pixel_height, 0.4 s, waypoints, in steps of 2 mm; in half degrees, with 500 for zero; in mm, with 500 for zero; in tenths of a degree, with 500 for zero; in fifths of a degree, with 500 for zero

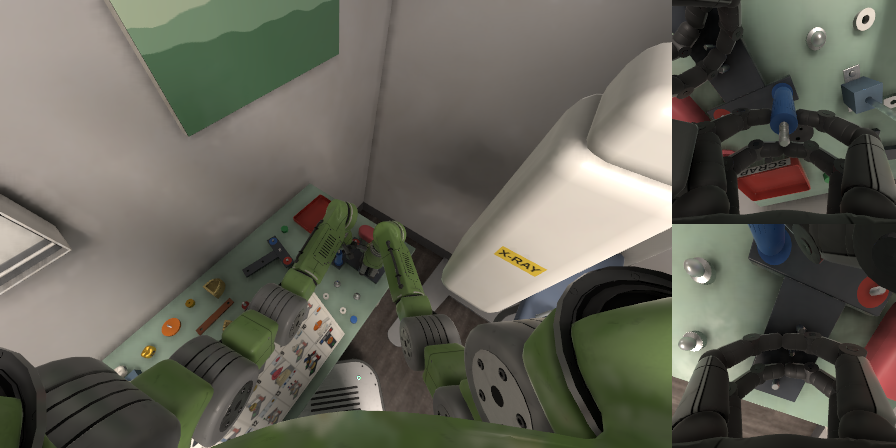R 113 857 389, -17 98 5, 26 0 96, 0, tips 18 -7 130, 18 5 129, -18 7 130, -18 -6 130. L 0 801 425, -6 100 8, -89 -1 -46, 19, tips 18 17 131, 18 -18 130, -18 -7 125, -18 7 125. Base. Head -7 56. Camera 1681, 0 83 56, 100 0 0

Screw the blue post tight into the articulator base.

R365267405499500500500t500502499i500498500m500497499r500502499 L339250440499606500485t500492496i500515492m500501499r500499499 B500500500
